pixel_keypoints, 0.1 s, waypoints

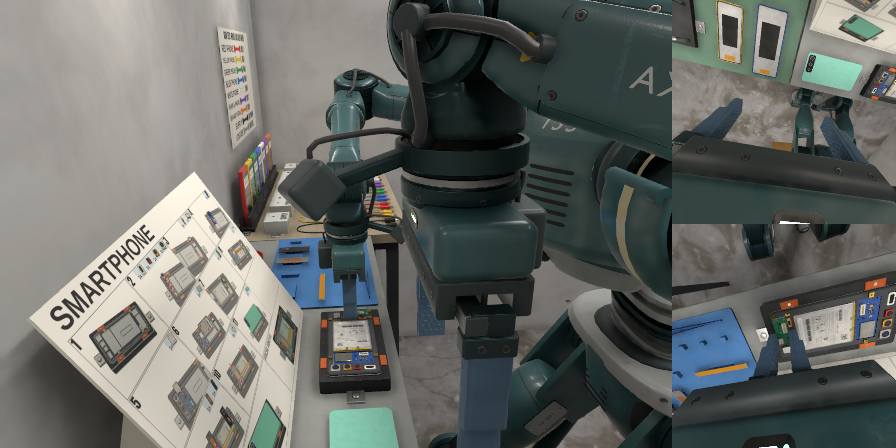R 23 134 746, 5 93 35, 1 35 -94, 16. L 74 95 300, 5 94 35, -1 -35 94, 110. Base. Camera 1248, -5 -94 -35

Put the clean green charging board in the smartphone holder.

R509522504513616499513630506 L619450502 B500500500
